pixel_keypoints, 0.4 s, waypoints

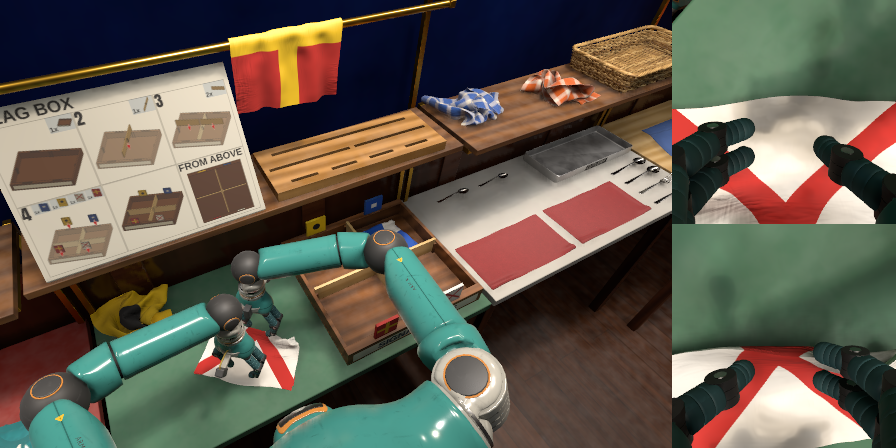R -196 259 1090, -2 70 71, 97 20 -17, 42, tips 0 -30 145, 12 29 147, -12 29 147. L -224 337 1015, -1 69 72, -97 -19 17, 42, tips 0 30 146, 12 -29 146, -12 -29 146. Base. Camera 1795, 2 -70 -71

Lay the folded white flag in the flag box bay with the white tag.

R418620518410655515435663517t500500500i500500500m500500500 L401679523399712519420718523t500500499i500500500m500500500 B500500500
